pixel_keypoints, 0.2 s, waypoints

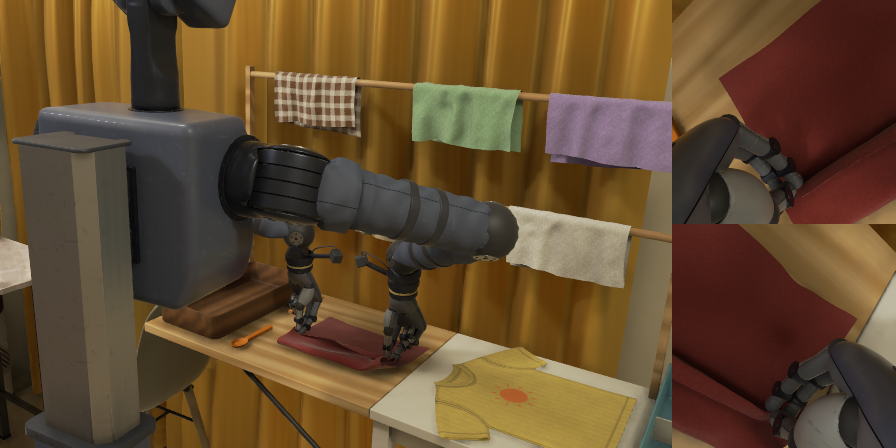R 110 277 1389, -32 93 -19, 45 33 83, 0, tips 15 45 122, 24 55 125, 5 54 124, -10 43 56, -22 42 51. L -87 238 1507, -32 93 -19, -45 -33 -83, 0, tips 16 -49 120, 24 -55 124, 6 -56 124, -10 -43 56, -22 -42 51. Base. Camera 680, 4 -96 -28

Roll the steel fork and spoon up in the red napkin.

R568614500t502512494i498491496m500492496r500500500l501499500 L479580500t501491496i498507497m500506497r500500500l501501500 B500500500
